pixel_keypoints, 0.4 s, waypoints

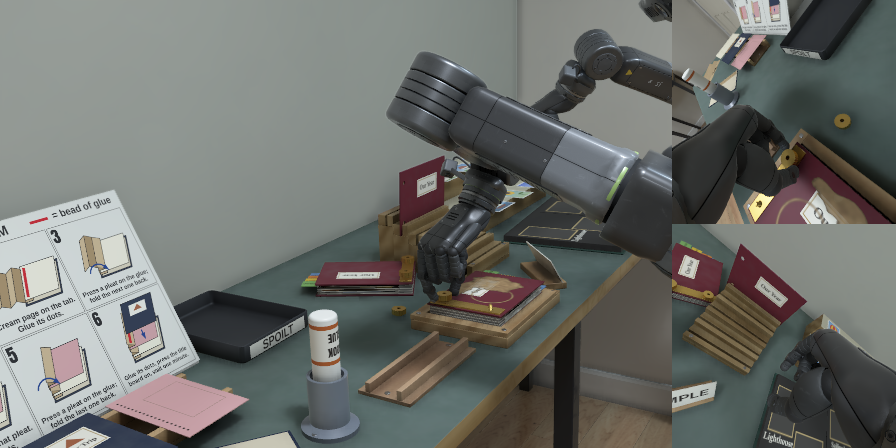R 378 -118 1491, 6 96 26, -81 -11 57, 20, tips 15 22 124, 15 71 125, 6 43 74, -10 40 66, -22 39 60. L 167 104 1231, 6 96 27, 85 -19 49, 13, tips 15 -27 124, 16 -65 125, 6 -45 62, -11 -43 56, -22 -42 51. Base. Camera 495, -6 -96 -26

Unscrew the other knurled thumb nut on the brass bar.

R699310500707406501689404499t500500500i500499500m500500500r500501500l500500500 L604488500618599489594598510t500504500i500495500m500502508r501503507l500501503
